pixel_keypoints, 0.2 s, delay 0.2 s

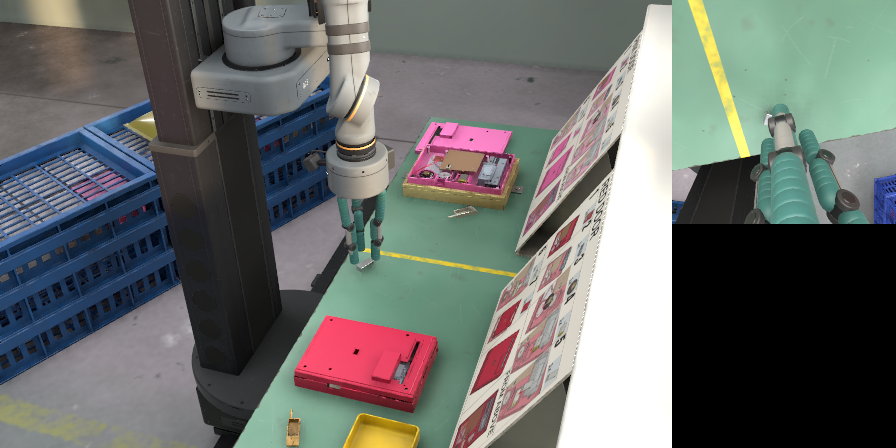R 48 46 1442, 7 82 57, 20 55 -81, 28. Base. Camera 1650, -7 -82 -57

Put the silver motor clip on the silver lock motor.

R521456502522531502528554502 B500500500
